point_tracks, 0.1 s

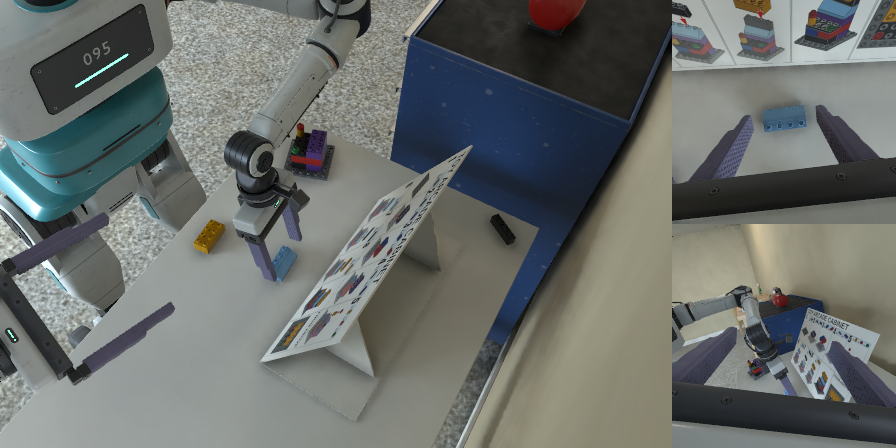R -254 53 803, 72 -51 47, 61 79 -8, 128. L -99 56 1201, 14 63 76, -43 73 -53, 87. Base. Camera 1824, 4 -57 -82
0: (39.3, 322.4, 0.746)
1: (95.5, 219.0, 0.809)
2: (165.2, 314.1, 0.797)
10: (267.5, 211.2, 1.110)
11: (267.3, 275.4, 1.173)
12: (295.0, 231.8, 1.229)
base: (0.000, 0.000, 0.000)

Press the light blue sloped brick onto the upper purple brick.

0: (39.4, 322.4, 0.746)
1: (95.6, 219.0, 0.809)
2: (165.3, 314.1, 0.797)
10: (268.6, 217.7, 1.126)
11: (268.3, 280.7, 1.189)
12: (295.5, 237.4, 1.246)
